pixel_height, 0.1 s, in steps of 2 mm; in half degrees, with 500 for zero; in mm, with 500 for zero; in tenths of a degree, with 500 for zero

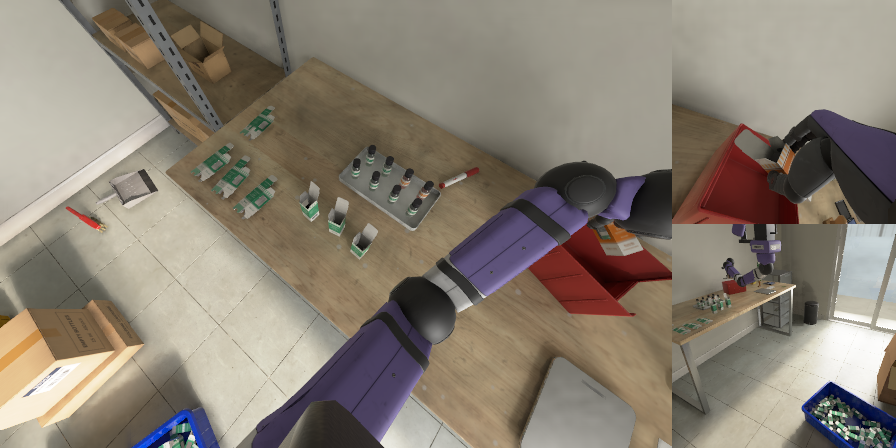R 524 400 166, 27 96 0, 91 -25 34, 28, tips 15 24 122, 21 68 123, 4 68 122, -13 67 120, -27 63 108. Base. Camera 1392, 0 93 36, 100 0 0

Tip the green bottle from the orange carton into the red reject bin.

R610227489488495502485t500509498i500494499m500498499r500499500l500500500 B500500500
